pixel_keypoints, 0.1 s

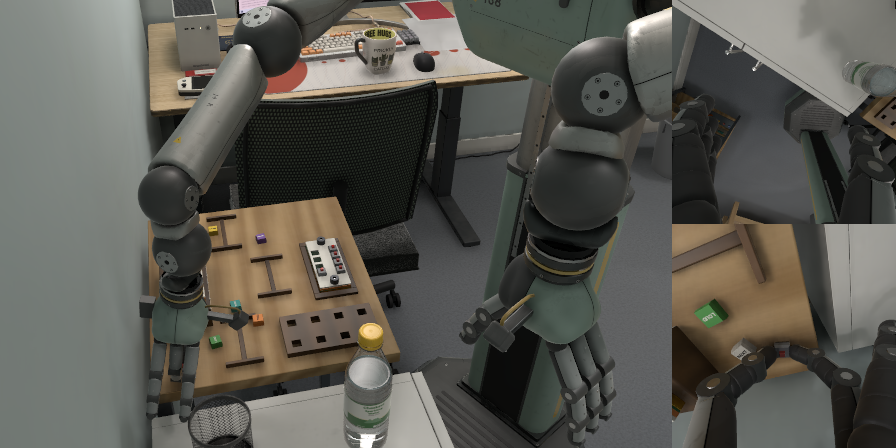R -238 215 1026, -15 79 60, 0 60 -80, 11, tips 0 -16 145, 23 92 138, 0 12 146, -23 93 137. L 196 153 688, -1 80 60, -65 -46 60, 126, tips 0 76 145, 23 -74 147, 0 -74 147, -23 -74 147. Camera 1629, 1 -80 -60

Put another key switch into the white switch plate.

R345624500345700496344715504t500506498i500499500m500493497r500497502 L712591500
